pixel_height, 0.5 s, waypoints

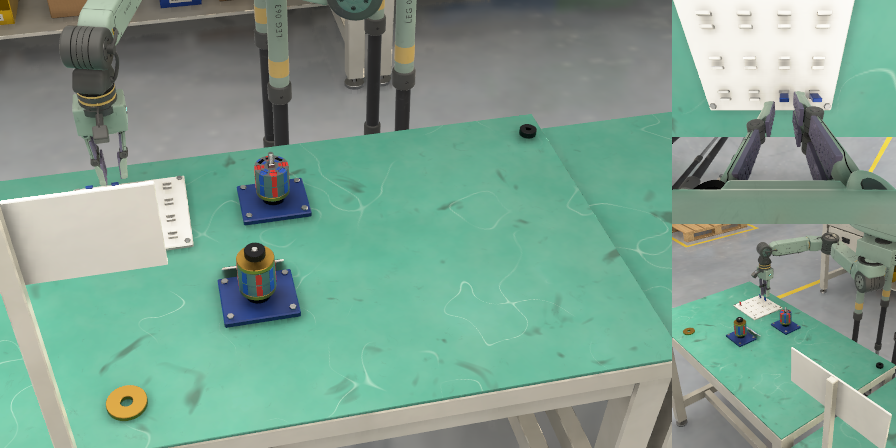R -399 1029 1303, 0 100 0, -98 0 -20, 23. Base. Camera 1088, 0 67 75, 100 0 0

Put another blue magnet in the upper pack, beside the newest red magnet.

R113175042500500500500 B500500500
